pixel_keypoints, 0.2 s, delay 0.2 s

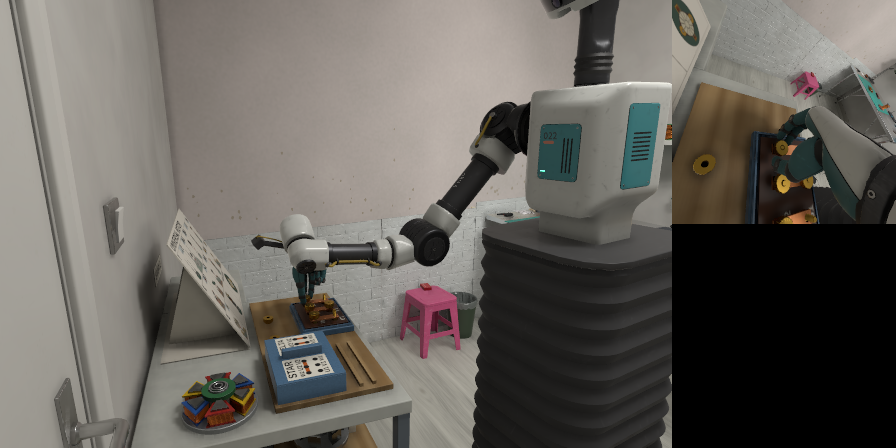R -80 189 1101, 3 97 22, 17 -22 96, 26, tips 15 27 124, 24 69 125, 6 67 125, -10 42 56, -22 42 51. Base. Camera 493, -3 -97 -23

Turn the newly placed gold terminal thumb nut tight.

R468539500475609502464601499t500496501i500502500m500505501r500499506l501497506 B500500500
